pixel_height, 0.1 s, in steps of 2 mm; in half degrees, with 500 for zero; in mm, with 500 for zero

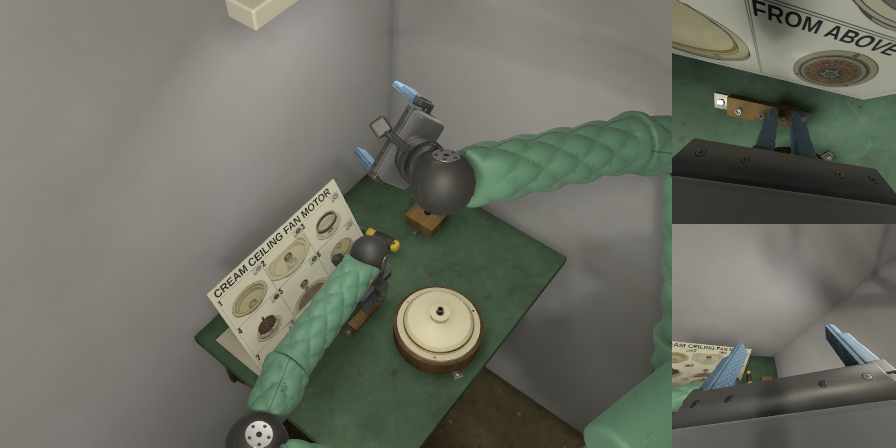R 38 775 781, -36 31 88, 52 -72 46, 110. L 20 1501 883, 0 100 0, 65 0 76, 18. Camera 2392, -4 80 60, 100 4 0

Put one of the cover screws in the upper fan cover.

R381121808 L370300445499500500482
